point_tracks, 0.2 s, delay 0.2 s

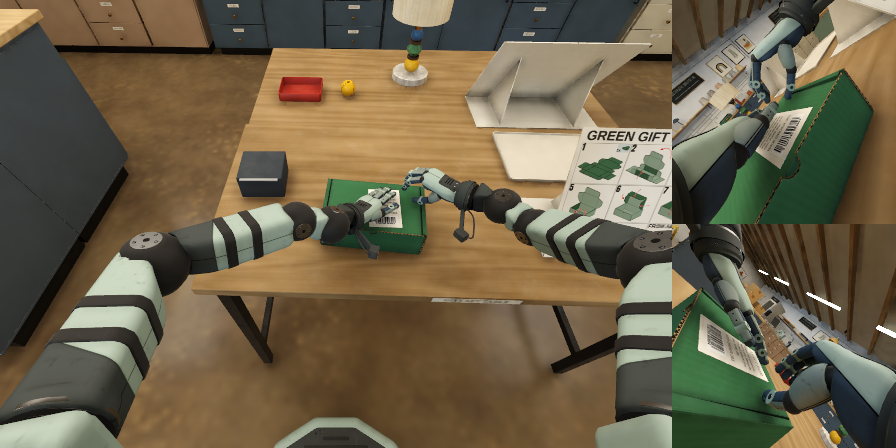R 180 -75 764, -47 15 87, -61 -76 -20, 26, tips 13 20 105, 18 58 105, 3 59 105, -11 59 102. L 94 -2 770, 24 41 88, -52 82 -24, 25, tips 47 -87 63, 22 -120 81, 4 -128 86, -14 -120 85. Base. Head 0 53. Camera 667, 0 -60 -80
0: (449.9, 177.9, 0.660)
1: (415.9, 199.2, 0.769)
2: (405.0, 184.2, 0.760)
3: (0.013, 0.020, 0.105)
4: (0.018, 0.058, 0.105)
5: (0.003, 0.059, 0.105)
6: (-0.011, 0.059, 0.102)
10: (366.2, 198.7, 0.664)
11: (369.4, 230.0, 0.765)
12: (378.5, 214.7, 0.775)
13: (0.047, -0.087, 0.063)
14: (0.022, -0.120, 0.081)
15: (0.004, -0.128, 0.086)
16: (-0.014, -0.120, 0.085)
base: (0.000, 0.000, 0.000)
head: (-0.001, 0.919)

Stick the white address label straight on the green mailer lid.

0: (448.9, 179.8, 0.664)
1: (416.6, 202.8, 0.773)
2: (403.2, 184.4, 0.763)
3: (0.013, 0.009, 0.106)
4: (0.017, 0.059, 0.106)
5: (0.003, 0.058, 0.106)
10: (368.2, 207.9, 0.670)
11: (371.2, 238.1, 0.770)
12: (380.4, 222.8, 0.781)
14: (0.022, -0.120, 0.082)
15: (0.003, -0.128, 0.086)
16: (-0.015, -0.122, 0.081)
